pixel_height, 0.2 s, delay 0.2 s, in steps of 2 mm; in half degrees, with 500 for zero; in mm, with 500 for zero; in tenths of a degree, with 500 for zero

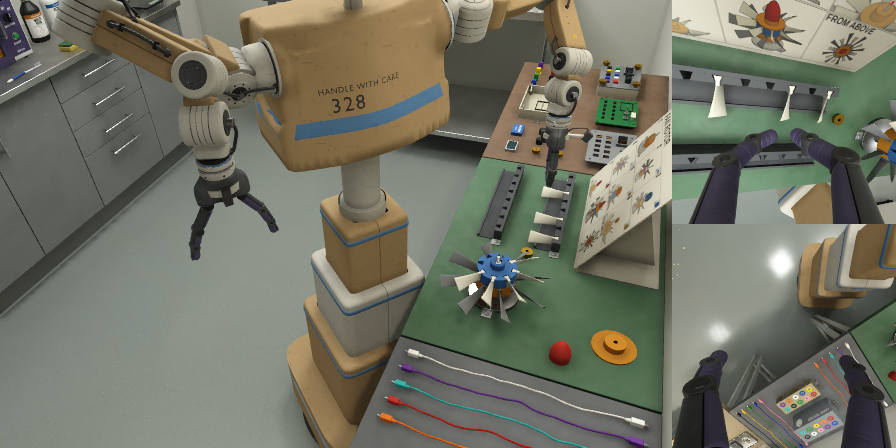R -232 642 757, 0 100 0, 91 0 43, 126, tips 0 -74 146, 0 74 147. L 505 897 1230, -5 97 -23, -24 -24 -94, 14, tips 0 15 146, 0 -15 146. Base. Camera 1809, -5 63 77, 100 8 0

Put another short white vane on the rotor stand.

R234238584 L559178431501516501501t500499500i500501500 B500500500
